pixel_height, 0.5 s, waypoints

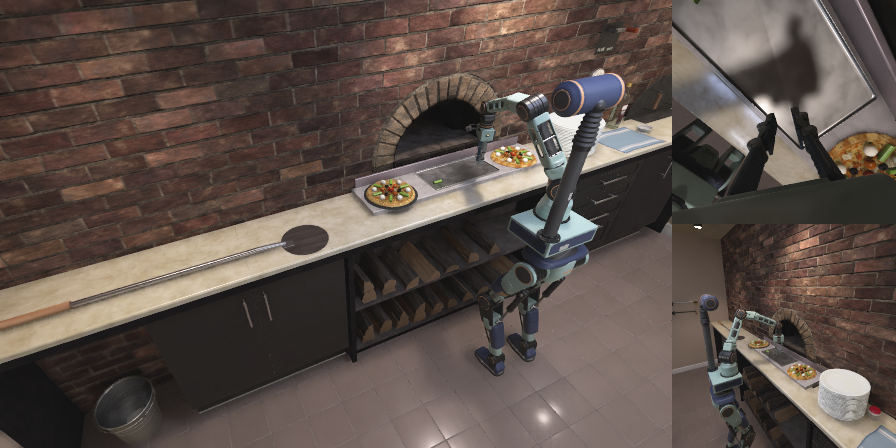R 720 941 1786, 1 100 0, 5 0 100, 28. Base. Camera 1030, -3 60 80, 100 5 0

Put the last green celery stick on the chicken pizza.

R447166086500460501500 B500500500
